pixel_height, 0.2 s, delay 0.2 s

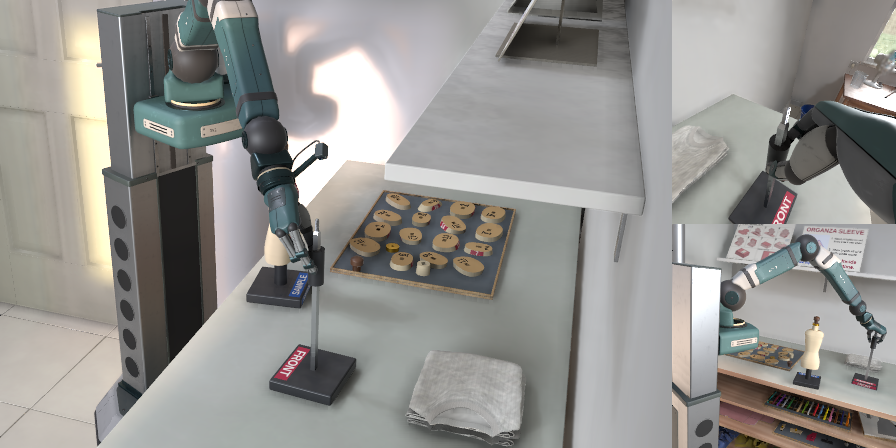R -18 626 1204, 50 85 -13, -21 -2 -98, 12, tips 15 28 125, 15 66 126, 6 44 67. Base. Camera 861, 1 42 91, 100 -3 0

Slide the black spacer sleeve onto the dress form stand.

R312297165500500500488t500506499i501496499m500500500 B500500500
